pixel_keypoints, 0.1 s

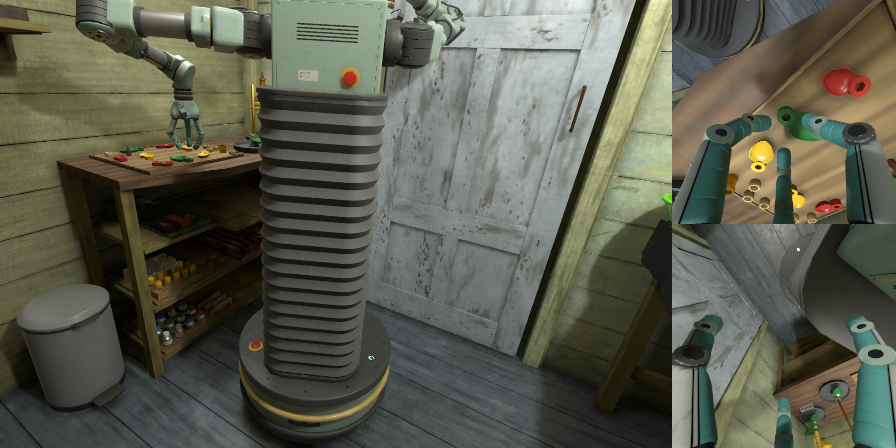R 138 -519 1114, -6 92 39, -100 -8 5, 142, tips 0 -82 147, 71 41 147, -71 41 147. L -517 -278 1214, -6 92 39, -67 25 -70, 42, tips 0 32 147, 20 -12 147, -28 -16 147. Base. Camera 1117, 6 -92 -39

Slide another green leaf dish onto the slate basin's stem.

R546195500i500500500 L349331502343386500363382505t500500500i500500500m500500500 B500500500
